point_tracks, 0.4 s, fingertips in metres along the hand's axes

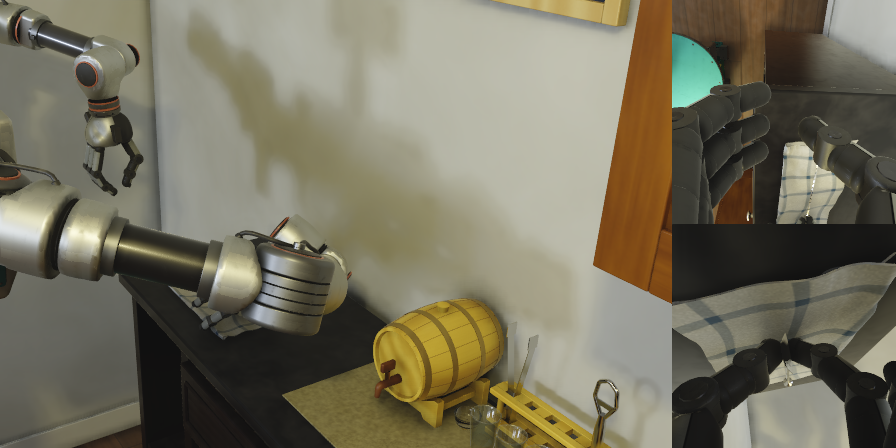R -174 153 1516, -47 53 71, -81 7 -58, 0, tips 0 -9 145, 23 79 145, 0 8 147, -23 79 145. L -444 -85 1675, 4 90 44, 83 -28 49, 19, tips 0 19 145, 23 -18 147, 0 -18 146, -23 -18 146. Base. Camera 1685, 4 -92 -40
0: (266.5, 275.1, 1.430)
1: (244.7, 305.9, 1.522)
2: (235.1, 307.2, 1.510)
3 thumb: (0.000, -0.009, 0.145)
4 index: (0.023, 0.079, 0.145)
5 middle: (0.000, 0.008, 0.147)
6 ring: (-0.023, 0.079, 0.145)
10: (106.8, 124.8, 1.621)
11: (125.3, 178.5, 1.684)
12: (107.0, 183.3, 1.665)
13 thumb: (0.000, 0.019, 0.145)
14 index: (0.023, -0.018, 0.147)
15 middle: (0.000, -0.018, 0.146)
16 ring: (-0.023, -0.018, 0.146)
base: (0.000, 0.000, 0.000)

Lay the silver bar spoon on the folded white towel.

0: (266.3, 276.6, 1.432)
1: (244.6, 307.3, 1.523)
2: (235.0, 308.6, 1.511)
3 thumb: (0.000, -0.008, 0.145)
5 middle: (0.000, 0.007, 0.147)
10: (106.7, 124.8, 1.621)
11: (125.3, 178.5, 1.684)
12: (106.9, 183.4, 1.665)
